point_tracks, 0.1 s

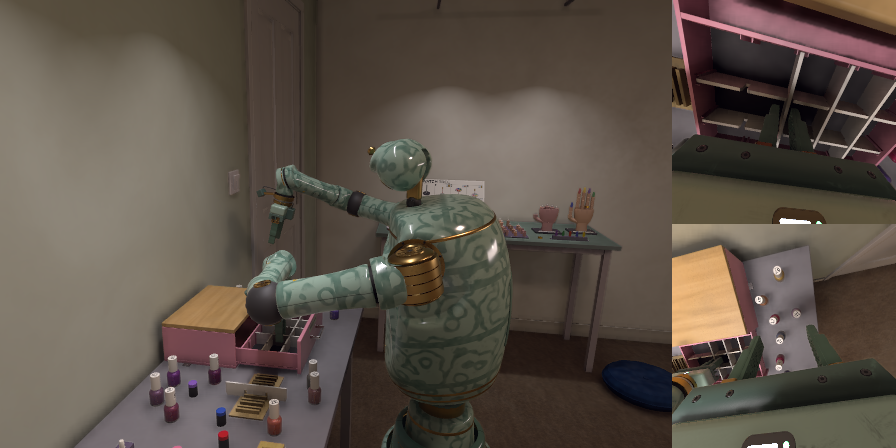R -207 45 1520, -25 94 25, 13 -22 97, 61. L -158 319 1284, -1 97 23, 17 -22 96, 15. Base. Camera 661, 1 -97 -23
0: (281.4, 202.7, 1.491)
1: (270.4, 239.4, 1.481)
2: (276.8, 233.5, 1.559)
10: (279.0, 295.5, 1.257)
11: (281.4, 332.1, 1.301)
12: (277.9, 337.7, 1.267)
base: (0.000, 0.000, 0.000)

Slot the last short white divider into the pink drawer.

0: (275.0, 210.9, 1.480)
1: (268.4, 248.2, 1.477)
2: (274.3, 242.8, 1.542)
10: (279.0, 293.4, 1.255)
11: (281.4, 330.1, 1.299)
12: (277.9, 335.7, 1.266)
